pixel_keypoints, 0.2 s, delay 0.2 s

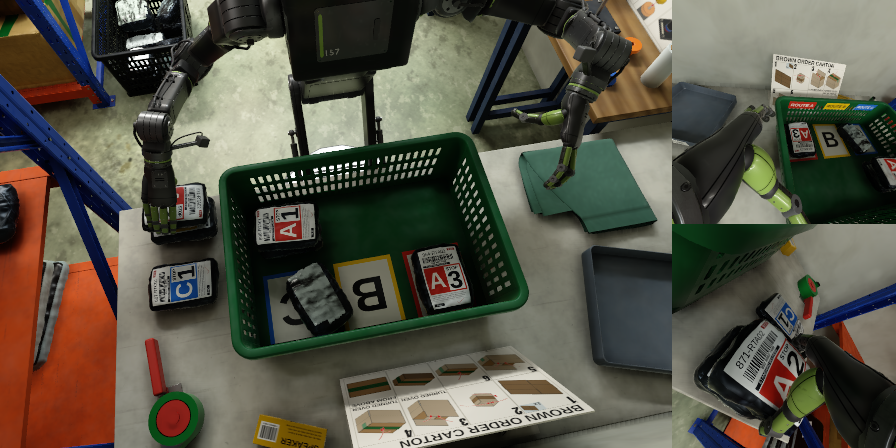R -423 -42 1110, -26 41 88, 17 91 -37, 96, tips 15 -17 120, 21 115 117, 4 114 121, -13 113 118, -28 106 101. L 389 -150 896, -71 38 59, -30 -92 24, 96, tips 15 36 106, 22 -130 107, 4 -131 108, -12 -131 104, -31 -125 83. Base. Camera 1087, -1 -41 -91

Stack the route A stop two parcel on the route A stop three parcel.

R320431419322443426325506417t497525504i500486505m500489502r500496501l499503497 L748345500676353500698428500t500499501i500501500r500500500l500500500 B500500500
